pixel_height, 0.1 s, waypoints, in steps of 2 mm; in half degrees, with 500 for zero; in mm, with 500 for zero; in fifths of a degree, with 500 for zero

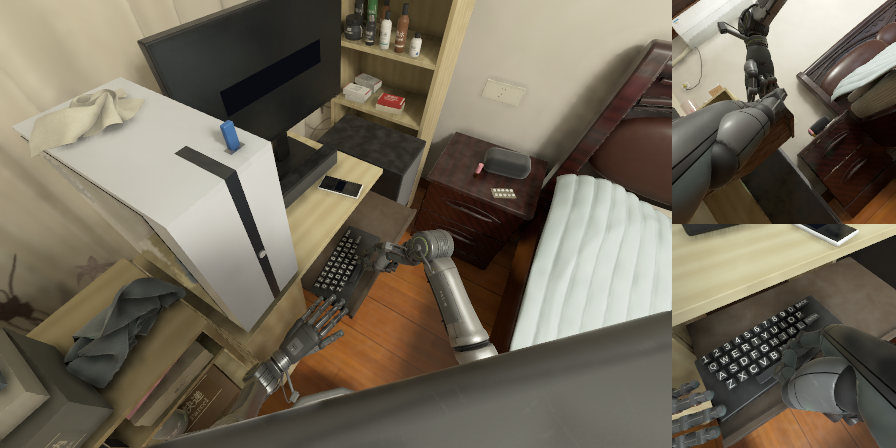R 101 784 395, -41 83 -37, -16 34 93, 0, tips 39 93 112, 34 131 144, 6 48 76, -12 44 70, -26 45 65. L -27 944 302, 51 61 61, -52 78 -35, 30, tips 66 -124 88, 31 -167 120, 5 -176 129, -21 -173 116, -47 -143 105. Head -13 53. Camera 1469, 0 80 61, 100 0 0

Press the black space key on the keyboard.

R369278339498502499500t500501499i500500500m500500500r500500500l500499501 L326328256497500503502t500500500i501497496m500494492r500500500l500498497 E501500
